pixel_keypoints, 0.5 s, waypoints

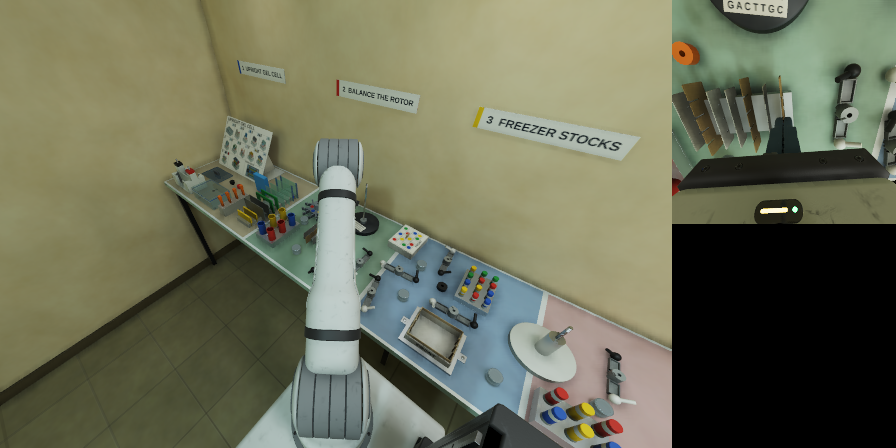R 15 64 1025, 0 74 67, 78 42 -46, 0. Base. Camera 1581, 0 -74 -67

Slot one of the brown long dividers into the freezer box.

R517486406514521411517522417 B500500500
